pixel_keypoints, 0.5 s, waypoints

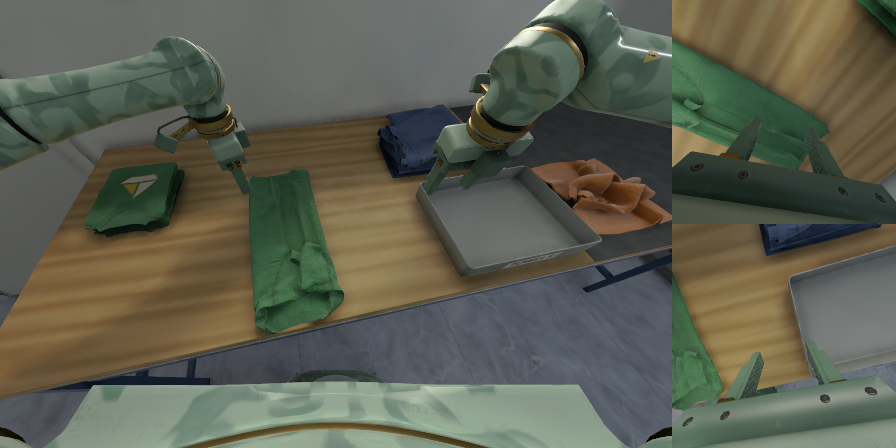R 205 -72 412, -1 42 91, 98 -16 8, 60. L -213 -102 506, 1 57 82, -51 -71 50, 60. Base. Head 0 55. Camera 472, 0 -57 -82

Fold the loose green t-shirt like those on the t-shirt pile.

R651362499 L381358499 B502503458
